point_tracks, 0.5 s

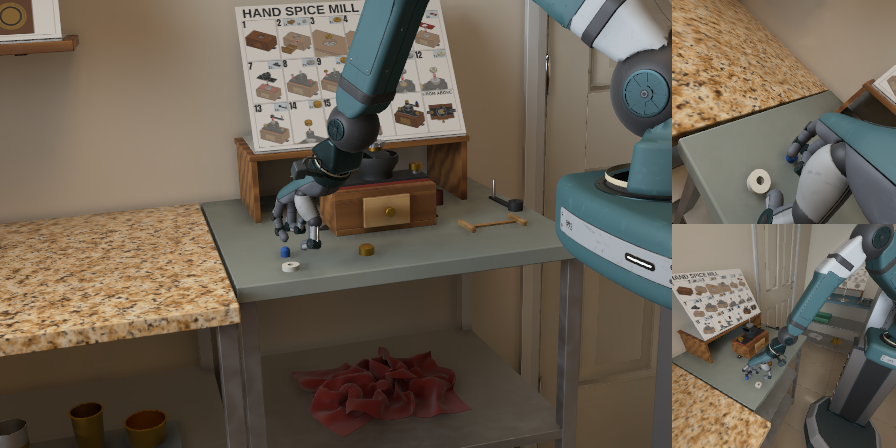R -66 38 1316, -6 98 21, -58 -21 79, 28, tips 16 17 107, 16 77 107, 6 43 74. Base. Camera 1273, -5 -96 -28
0: (297.8, 172.5, 1.291)
1: (301.8, 250.5, 1.297)
2: (285.5, 243.6, 1.335)
3: (0.016, 0.017, 0.107)
4: (0.016, 0.077, 0.107)
5: (0.006, 0.043, 0.074)
base: (0.000, 0.000, 0.000)

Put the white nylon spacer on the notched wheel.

0: (293.6, 178.2, 1.284)
1: (298.0, 256.6, 1.290)
2: (281.3, 249.6, 1.327)
3: (0.015, 0.016, 0.107)
4: (0.016, 0.078, 0.107)
5: (0.006, 0.044, 0.074)
